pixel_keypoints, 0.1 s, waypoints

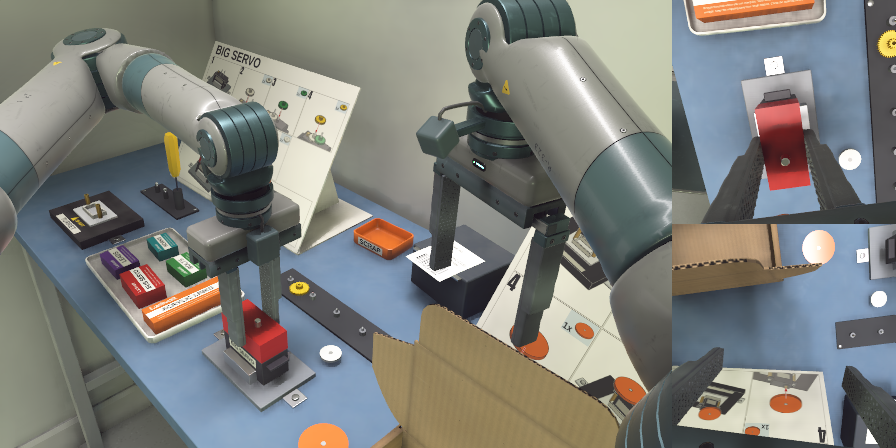R 150 71 621, 0 86 52, -45 -46 77, 128. L -106 131 768, 0 86 52, 75 -34 57, 42. Base. Camera 583, 0 -85 -52

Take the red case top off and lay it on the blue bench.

R657448500690663501601546500 L408514486432619484400645491 B500500500
